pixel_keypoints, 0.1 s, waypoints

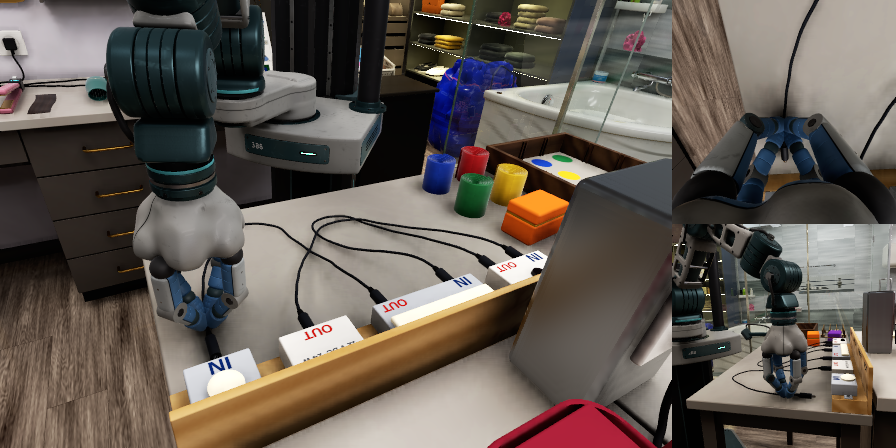R -151 100 472, -5 85 52, 93 23 -29, 0, tips 0 -9 158, 8 0 158, 0 9 158, -9 0 158. Base. Camera 360, 5 -85 -53

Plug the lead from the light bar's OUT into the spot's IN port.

R352492508358620507373627509t500530478i458500463m500459464r541500464 B500500500
